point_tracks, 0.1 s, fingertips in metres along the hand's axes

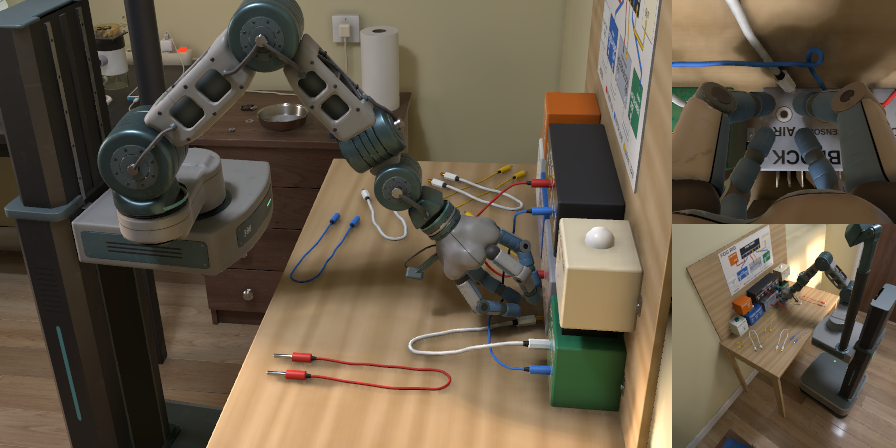R 282 108 1302, 73 65 21, 59 -75 30, 34, tips 0 -24 157, 24 0 157, 0 29 159, -26 0 158. Base. Camera 1551, -5 -88 -47
0: (464.5, 242.9, 1.278)
1: (509.9, 307.6, 1.294)
2: (528.6, 280.0, 1.310)
3 thumb: (0.000, -0.024, 0.157)
4 index: (0.024, 0.000, 0.157)
5 middle: (0.000, 0.029, 0.159)
6 ring: (-0.026, 0.000, 0.158)
base: (0.000, 0.000, 0.000)

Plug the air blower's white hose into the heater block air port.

0: (464.5, 242.9, 1.278)
1: (510.7, 306.5, 1.295)
2: (527.8, 281.1, 1.310)
4 index: (0.025, 0.000, 0.157)
5 middle: (0.000, 0.025, 0.158)
6 ring: (-0.025, 0.000, 0.157)
